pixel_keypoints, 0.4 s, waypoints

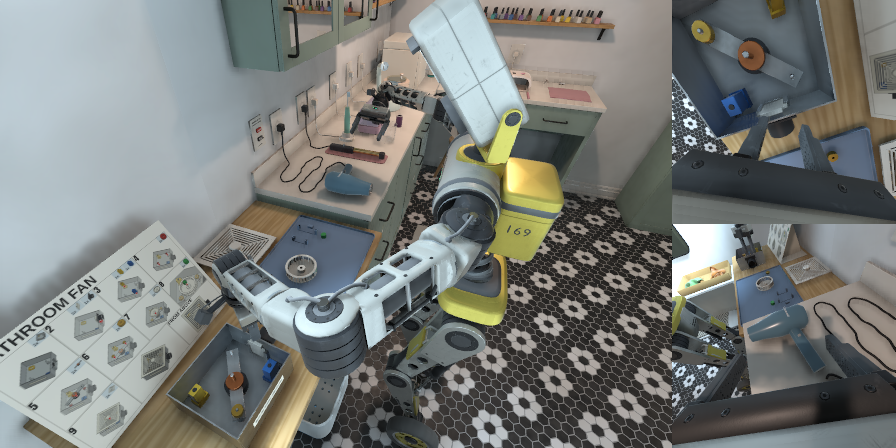R 119 -362 1255, -43 89 -16, -85 -34 41, 110. L -202 246 747, 1 76 65, -52 -55 65, 43. Base. Camera 773, 0 -76 -64

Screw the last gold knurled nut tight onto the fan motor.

R541328500 L413568577413604563432625577 B500500500
